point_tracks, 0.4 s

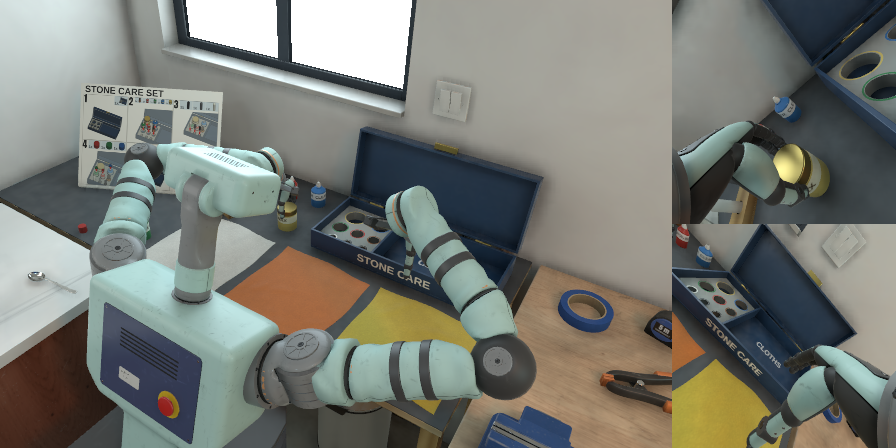R 165 74 1081, -3 82 57, 54 -47 70, 81, tips 13 -10 103, 18 89 104, 3 90 105. L -132 -40 1428, -3 82 58, -30 54 -79, 45, tips 13 -11 104, 18 -69 105, 3 -68 105. Base. Camera 849, 3 -82 -57
0: (424.3, 209.9, 1.013)
1: (405.7, 272.8, 1.046)
2: (427.2, 247.0, 1.117)
3: (0.013, -0.010, 0.103)
4: (0.018, 0.089, 0.104)
5: (0.003, 0.090, 0.105)
10: (284.4, 168.4, 1.359)
11: (280.9, 214.4, 1.402)
12: (289.9, 201.7, 1.453)
13: (0.013, -0.011, 0.104)
14: (0.018, -0.069, 0.105)
15: (0.003, -0.068, 0.105)
base: (0.000, 0.000, 0.000)

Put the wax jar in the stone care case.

10: (285.5, 161.9, 1.349)
11: (282.8, 206.9, 1.398)
12: (290.1, 197.2, 1.438)
13: (0.014, -0.032, 0.100)
14: (0.018, -0.054, 0.103)
15: (0.003, -0.061, 0.104)
